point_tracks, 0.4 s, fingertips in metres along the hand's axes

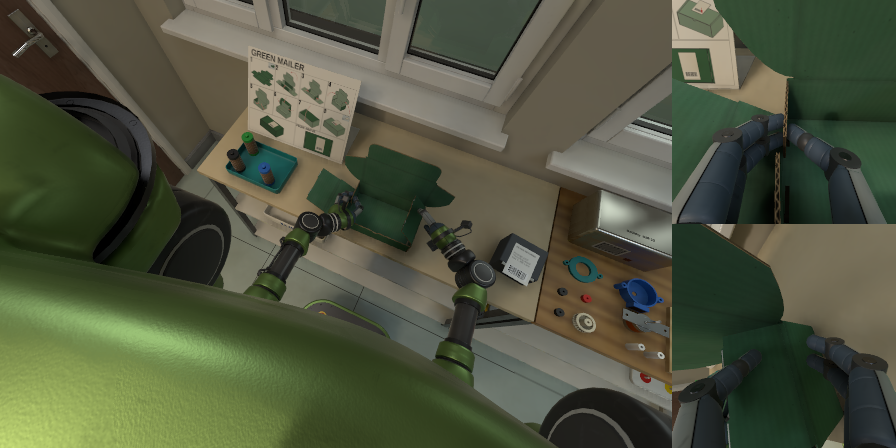R 284 -15 879, -14 -47 87, 58 67 46, 49, tips 0 -34 145, 12 33 147, -12 32 147. L 57 -91 969, 35 -59 73, 90 42 -9, 0, tips 0 9 144, 12 -6 146, -12 -4 146. Base. Camera 909, 0 -39 -92
0: (443.1, 237.9, 0.774)
1: (420.1, 210.7, 0.863)
2: (429.6, 225.5, 0.895)
3 thumb: (0.000, -0.034, 0.145)
4 index: (0.012, 0.033, 0.147)
5 middle: (-0.012, 0.032, 0.147)
10: (339.8, 216.8, 0.881)
11: (353.9, 198.2, 0.968)
12: (348.7, 195.8, 0.970)
13 thumb: (0.000, 0.009, 0.144)
14 index: (0.012, -0.006, 0.146)
15 middle: (-0.012, -0.004, 0.146)
base: (0.000, 0.000, 0.000)

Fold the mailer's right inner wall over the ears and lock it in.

0: (432.6, 234.3, 0.810)
1: (410.0, 209.7, 0.901)
2: (424.9, 220.3, 0.927)
3 thumb: (0.000, -0.036, 0.145)
5 middle: (-0.012, 0.033, 0.147)
10: (339.6, 218.8, 0.891)
11: (354.1, 199.0, 0.973)
12: (349.0, 196.6, 0.975)
13 thumb: (0.000, -0.011, 0.133)
14 index: (0.012, 0.009, 0.138)
15 middle: (-0.012, 0.013, 0.137)
